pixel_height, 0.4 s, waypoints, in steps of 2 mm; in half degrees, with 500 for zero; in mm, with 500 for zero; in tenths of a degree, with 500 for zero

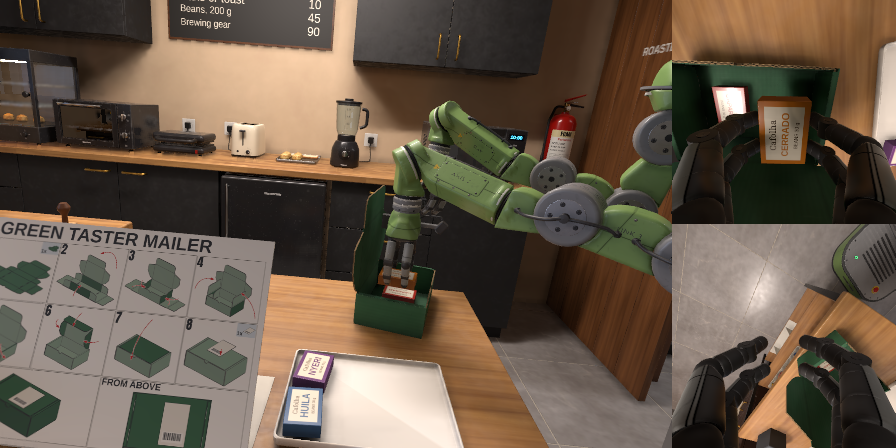R 272 263 1136, -12 99 -3, 46 3 -89, 34, tips 18 -25 146, 18 25 146, -18 25 147, -18 -25 146. L 166 354 848, 0 100 -1, -29 -1 -96, 49, tips 19 32 146, 18 -33 146, -18 -33 146, -18 32 146. Base. Camera 1243, 2 28 96, 100 -8 0

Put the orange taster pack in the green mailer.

R423207490i500500500m500500500r500500500 L394304404501502500485t500488497i500518495m500518496r500481495 B500500500
